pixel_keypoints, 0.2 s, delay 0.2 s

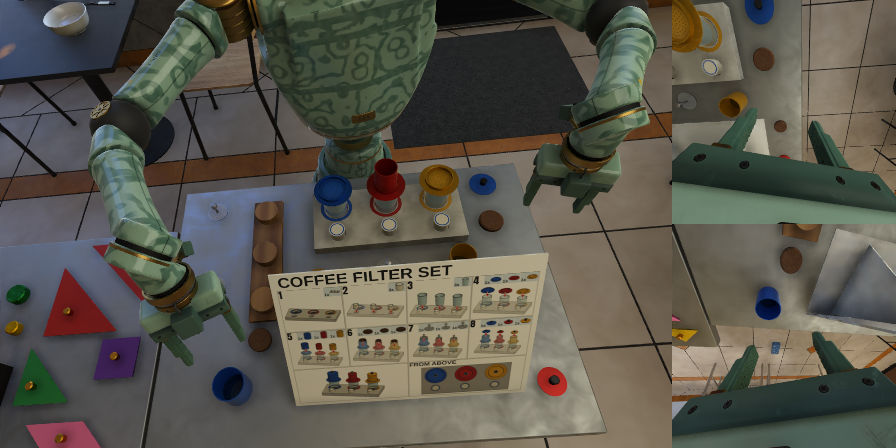R -193 189 653, 24 75 61, 91 -40 14, 76. L 384 -40 735, 9 51 86, 97 17 -20, 72. Base. Camera 838, -9 -51 -85

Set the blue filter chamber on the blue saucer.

R346659590351741580404704578 L742400500 B500500500
